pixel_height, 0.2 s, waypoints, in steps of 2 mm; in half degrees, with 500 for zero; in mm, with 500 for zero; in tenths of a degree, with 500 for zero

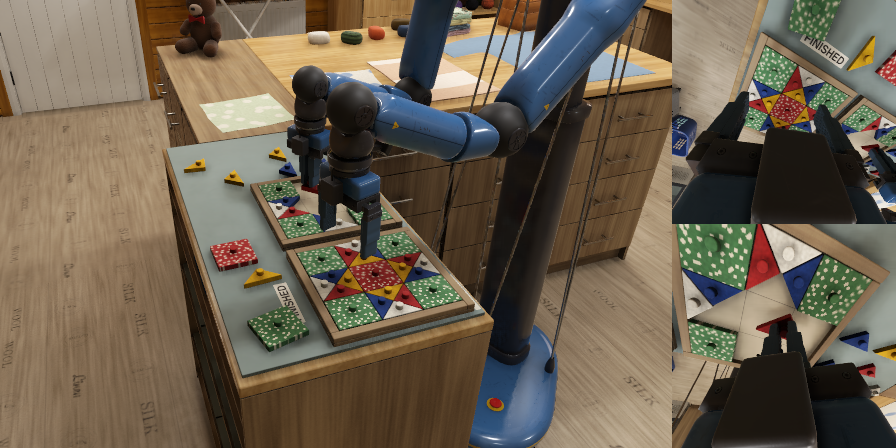R -47 655 1217, 0 100 1, -80 -1 60, 12. L 29 558 842, 0 100 0, -63 0 78, 94. Base. Camera 1610, 1 54 84, 100 -2 0

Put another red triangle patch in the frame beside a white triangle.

R328188477499506500488 L347234526 B500500500
